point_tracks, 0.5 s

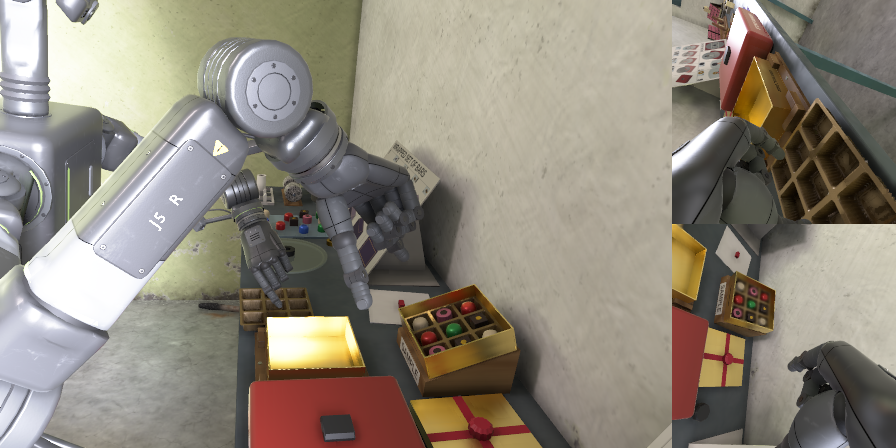R 48 47 499, 40 91 11, 42 -29 86, 72, tips 15 -12 123, 16 105 124, 6 44 75, -10 40 66, -21 39 60. L -121 134 1010, 37 83 41, -19 -36 91, 45, tips 15 -6 125, 15 -88 126, 6 -44 74, -10 -40 66, -22 -39 60. Base. Camera 542, 8 -93 -35
0: (334.4, 158.7, 0.485)
1: (366.6, 289.2, 0.459)
2: (397.6, 254.4, 0.538)
3: (0.015, -0.012, 0.123)
4: (0.016, 0.105, 0.124)
5: (0.006, 0.044, 0.075)
6: (-0.010, 0.040, 0.066)
7: (-0.021, 0.039, 0.060)
10: (248.1, 240.9, 0.961)
11: (273.2, 282.4, 1.040)
12: (275.9, 298.0, 0.981)
13: (0.015, -0.006, 0.125)
14: (0.015, -0.088, 0.126)
15: (0.006, -0.044, 0.074)
16: (-0.010, -0.040, 0.066)
17: (-0.022, -0.039, 0.060)
base: (0.000, 0.000, 0.000)

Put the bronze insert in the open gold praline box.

0: (334.5, 158.7, 0.485)
1: (366.7, 289.2, 0.459)
2: (397.7, 254.5, 0.538)
4: (0.016, 0.106, 0.124)
5: (0.006, 0.043, 0.075)
7: (-0.022, 0.039, 0.061)
10: (247.6, 252.4, 0.970)
11: (272.5, 292.6, 1.048)
12: (275.1, 308.7, 0.990)
16: (-0.010, -0.041, 0.067)
17: (-0.021, -0.039, 0.060)
